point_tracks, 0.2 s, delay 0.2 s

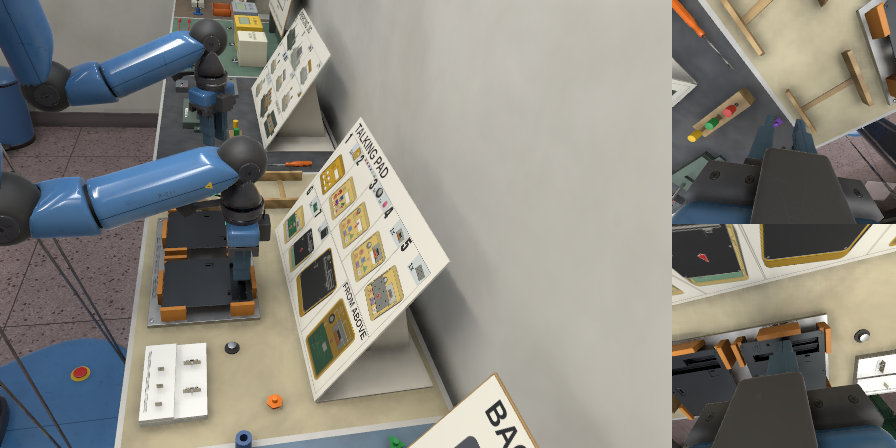R -166 84 906, -11 80 59, 20 60 -78, 0. L -276 -198 1178, -8 80 60, -54 46 -70, 28. Base. Camera 667, 12 -80 -58
0: (241.0, 215.5, 0.836)
1: (240.2, 267.1, 0.914)
2: (240.9, 274.7, 0.898)
10: (210.8, 86.1, 1.106)
11: (206.4, 140.1, 1.161)
12: (221.3, 132.8, 1.195)
base: (0.000, 0.000, 0.000)

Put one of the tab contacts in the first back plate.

0: (240.4, 216.3, 0.840)
1: (239.6, 267.5, 0.919)
2: (240.3, 275.2, 0.903)
10: (210.8, 86.1, 1.106)
11: (206.3, 140.1, 1.161)
12: (221.2, 132.8, 1.194)
